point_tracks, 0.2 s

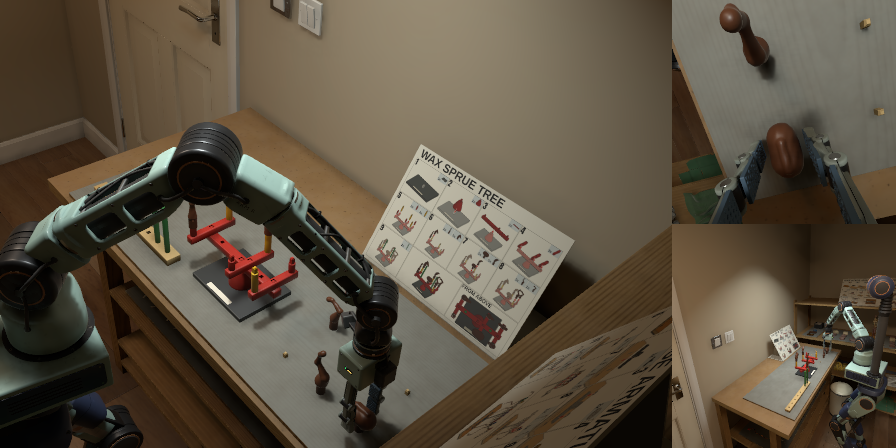R 46 343 1329, -7 78 63, 75 -37 55, 50. Base. Camera 1164, 8 -77 -63
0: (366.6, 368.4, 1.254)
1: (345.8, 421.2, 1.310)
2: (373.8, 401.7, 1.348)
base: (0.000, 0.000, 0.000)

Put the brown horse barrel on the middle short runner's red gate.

0: (366.5, 368.2, 1.254)
1: (353.1, 416.0, 1.320)
2: (366.9, 406.4, 1.339)
